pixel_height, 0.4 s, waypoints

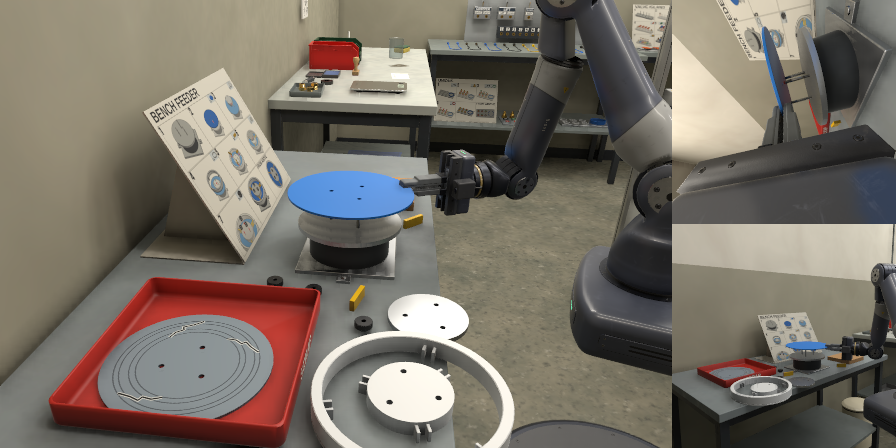R 133 360 928, -95 -1 -31, -1 100 0, 3. Camera 479, 1 42 91, 100 -1 0

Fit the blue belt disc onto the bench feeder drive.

R405192108499500502497
